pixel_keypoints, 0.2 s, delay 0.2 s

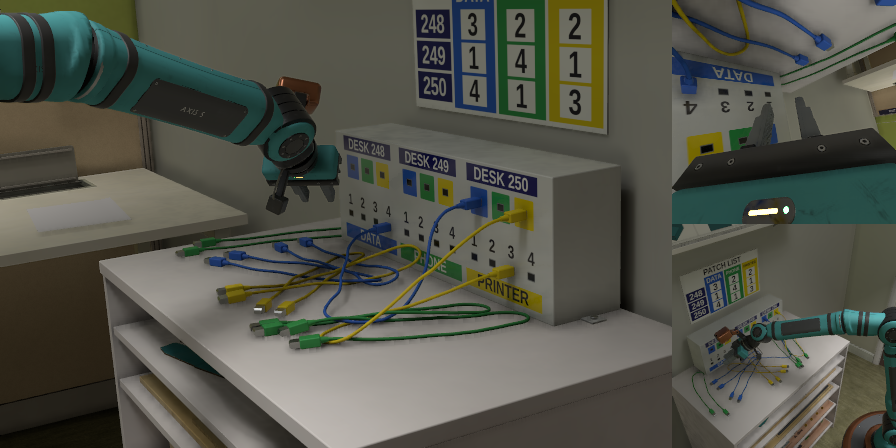R -30 -49 1614, 22 41 88, -97 0 24, 31. Camera 436, -6 -97 -24

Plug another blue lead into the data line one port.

R477430538485479543455483529
